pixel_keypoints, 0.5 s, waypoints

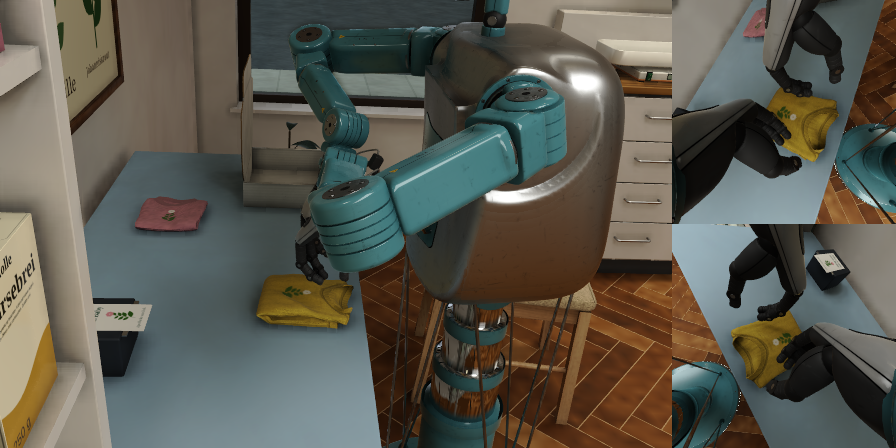R -2 39 1290, 32 83 45, -84 47 -27, 31, tips 15 24 124, 21 70 125, 4 70 125. L -7 89 1188, 31 88 36, 81 -5 -58, 31, tips 15 -24 124, 21 -70 125, 4 -70 125. Base. Camera 710, 5 -90 -44

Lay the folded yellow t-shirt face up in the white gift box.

R452451507486525498460543499t501495500i500504500m500504500 L445491498482575507456575506t500505500i500497500m500497500
